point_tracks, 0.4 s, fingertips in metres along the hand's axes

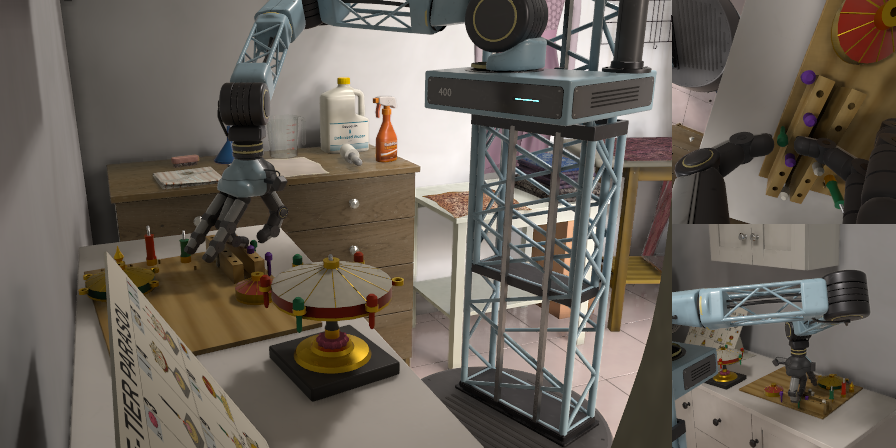R -167 38 1326, 2 96 29, -73 21 -65, 23, tips 0 -24 158, 30 123 159, 0 22 160, -30 125 157. Base. Camera 1283, -2 -95 -30
0: (248.9, 183.8, 1.291)
1: (260.8, 239.2, 1.340)
2: (243.5, 244.1, 1.312)
3 thumb: (0.000, -0.024, 0.158)
4 index: (0.030, 0.123, 0.159)
5 middle: (0.000, 0.022, 0.160)
6 ring: (-0.030, 0.125, 0.157)
base: (0.000, 0.000, 0.000)

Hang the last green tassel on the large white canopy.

0: (249.0, 185.1, 1.292)
1: (261.0, 240.4, 1.342)
2: (243.5, 245.4, 1.313)
4 index: (0.030, 0.125, 0.156)
5 middle: (0.000, 0.022, 0.159)
